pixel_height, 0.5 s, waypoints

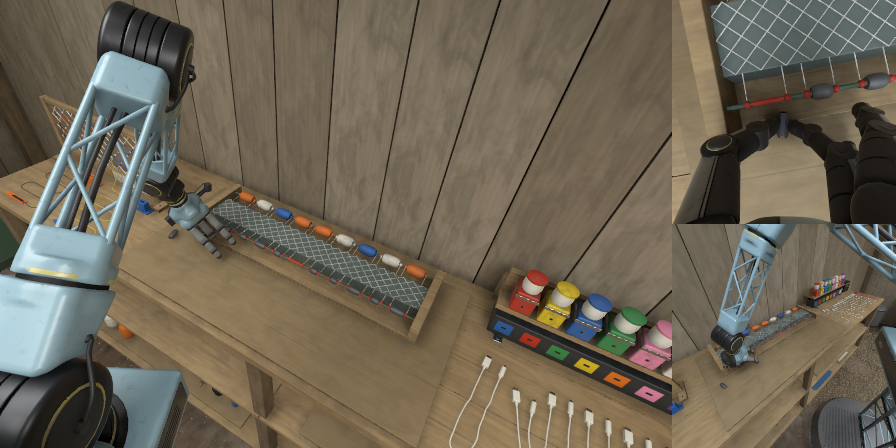R -364 820 891, 24 93 29, 73 3 -68, 11, tips 0 -20 175, 30 97 176, 0 15 177, -30 97 176. Base. Camera 878, 5 65 76, 100 -7 0

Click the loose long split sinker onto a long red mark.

R199239059493521507498t500499500i500511494m500502501r500511494
